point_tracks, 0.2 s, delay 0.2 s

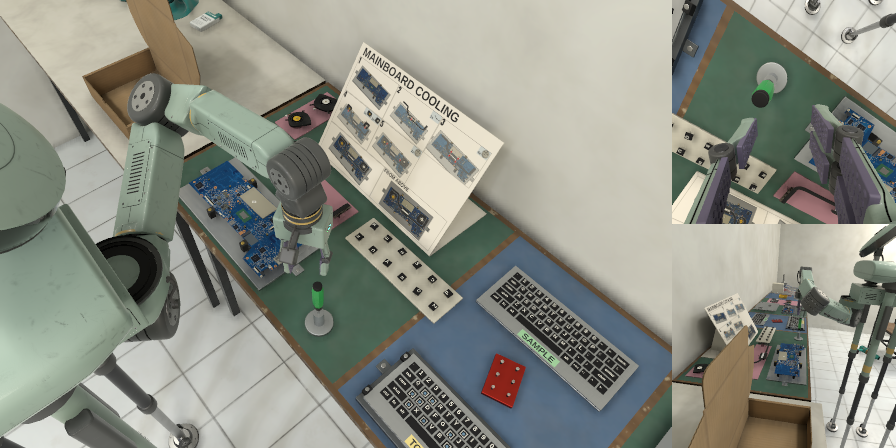R -51 68 918, 0 59 80, -96 -22 17, 50. Base. Camera 974, 0 -59 -81
0: (302.7, 221.2, 0.821)
1: (325.0, 265.7, 0.912)
2: (288.1, 256.5, 0.924)
base: (0.000, 0.000, 0.000)

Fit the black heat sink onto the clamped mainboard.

0: (295.8, 183.4, 0.916)
1: (317.3, 222.3, 1.014)
2: (282.2, 223.3, 1.013)
